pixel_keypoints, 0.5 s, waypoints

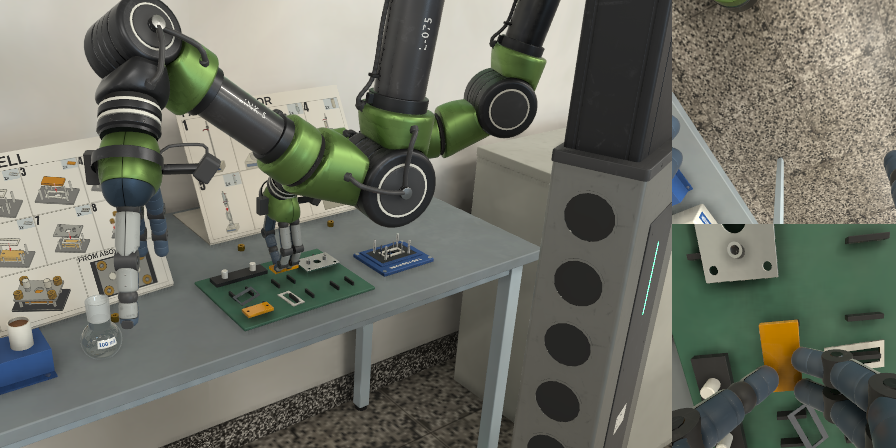R -105 67 1392, -4 91 41, 57 36 -74, 9, tips 0 -12 145, 12 14 146, -12 13 146. L -200 52 764, -2 92 40, 9 40 -91, 126, tips 0 75 145, 12 -74 147, -12 -74 147. Base. Camera 681, 2 -92 -40

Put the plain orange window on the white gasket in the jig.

R495421528484507520490513525t500512495i500490496m500491496 L296409500293629500315529500 B500500500
